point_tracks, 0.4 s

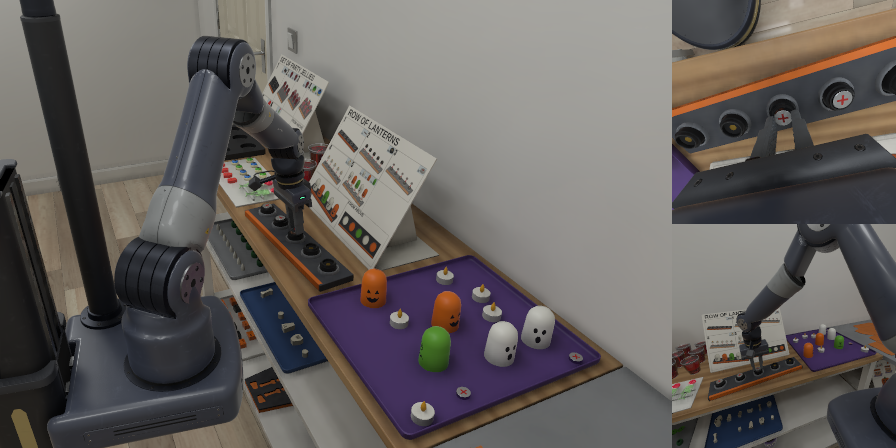R -99 5 1397, 7 85 53, -52 -42 74, 23. Base. Camera 738, 2 -87 -48
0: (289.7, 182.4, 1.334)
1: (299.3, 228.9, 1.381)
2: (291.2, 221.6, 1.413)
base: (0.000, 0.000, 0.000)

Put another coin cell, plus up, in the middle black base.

0: (289.7, 182.9, 1.335)
1: (300.2, 230.2, 1.379)
2: (290.2, 221.2, 1.418)
